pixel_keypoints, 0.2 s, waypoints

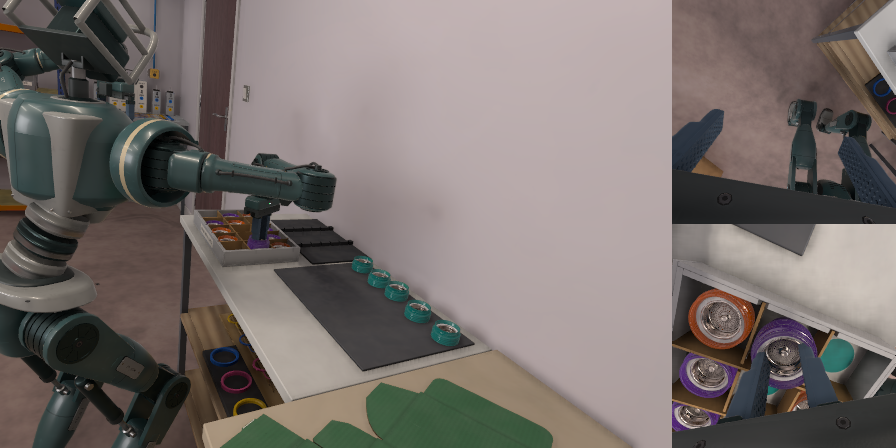R -219 36 1228, -15 94 29, -42 21 -88, 29. L -692 -323 1347, -15 94 30, 89 26 -37, 110. Base. Camera 499, 15 -94 -30

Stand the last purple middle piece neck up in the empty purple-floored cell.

R426467504428523508416531502 L280286500 B500500500
